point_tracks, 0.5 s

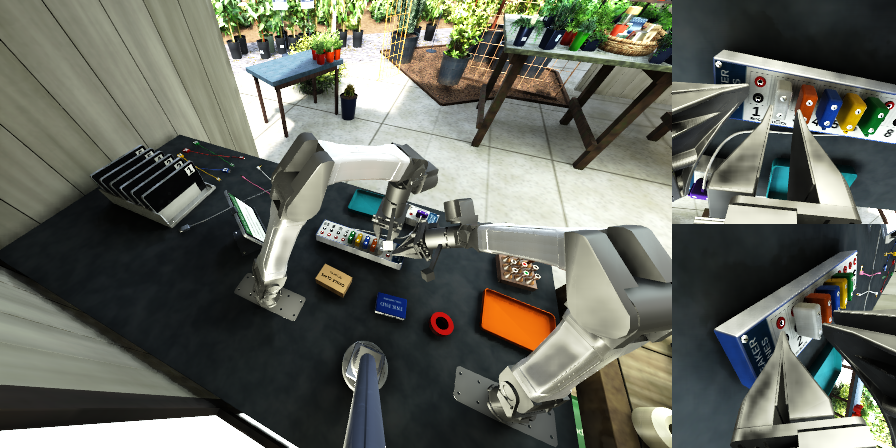R 175 85 680, -74 13 66, -55 -68 -48, 0. L 134 51 668, -1 62 79, -92 -31 24, 21. Camera 639, 0 -62 -79
0: (437.0, 250.0, 0.601)
1: (396.2, 254.2, 0.684)
2: (393.3, 250.0, 0.675)
10: (389.5, 213.6, 0.574)
11: (374.8, 238.3, 0.673)
12: (388.6, 243.1, 0.663)

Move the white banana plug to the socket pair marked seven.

0: (436.3, 249.4, 0.602)
1: (395.6, 253.2, 0.687)
2: (392.7, 249.0, 0.677)
10: (390.3, 214.0, 0.575)
11: (375.8, 238.6, 0.675)
12: (389.6, 243.2, 0.665)
